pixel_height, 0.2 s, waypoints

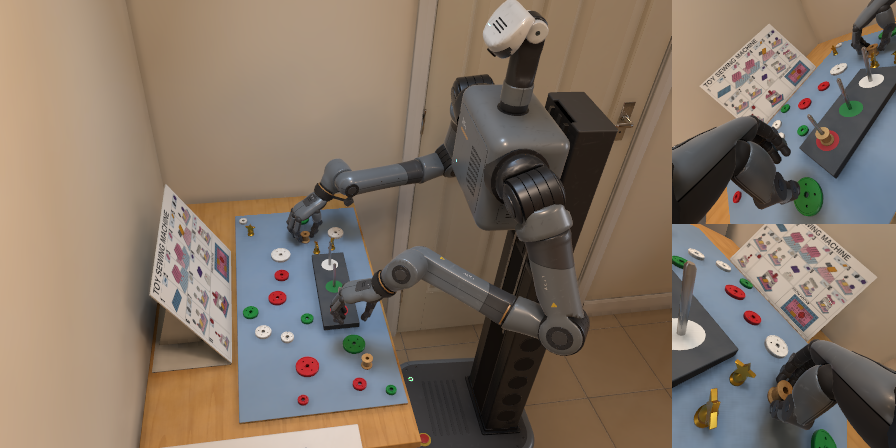R -73 1150 1378, -5 100 -2, -91 -5 -41, 23, tips 17 27 123, 25 66 124, 6 65 124, -14 65 121. L 63 1075 988, -6 100 1, 98 6 -19, 36, tips 17 -21 124, 26 -73 124, 6 -73 124, -15 -73 121. Base. Camera 1181, 1 63 78, 100 -2 0

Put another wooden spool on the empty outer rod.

R304234031500500500493t500504500i500496500m500495500r500494500 L360330091500512500501t500500500i500500500m500500500r500500500 B500500500
